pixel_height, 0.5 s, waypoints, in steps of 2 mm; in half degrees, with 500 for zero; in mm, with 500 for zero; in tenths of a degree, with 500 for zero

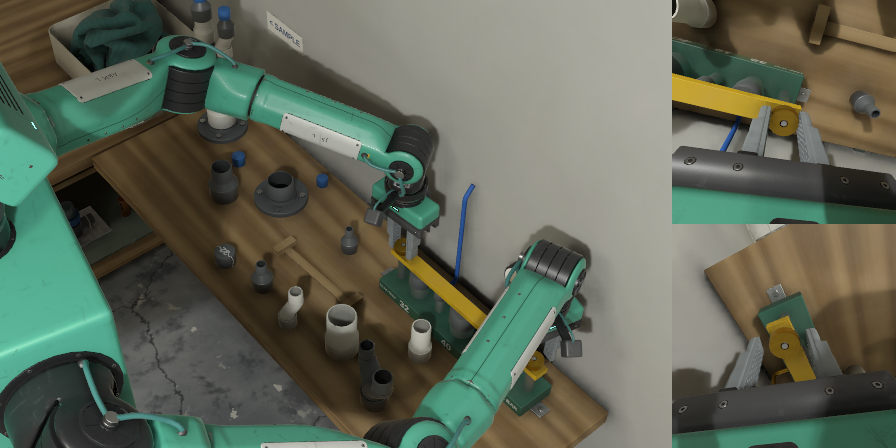R 289 1326 967, 0 100 1, -91 0 -42, 48. L 99 1325 1202, 0 100 -1, -69 1 73, 29. Base. Camera 2190, -1 73 69, 100 1 0

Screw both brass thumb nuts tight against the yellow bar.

R533357432500556501452 L402244432500501500471 B500500500
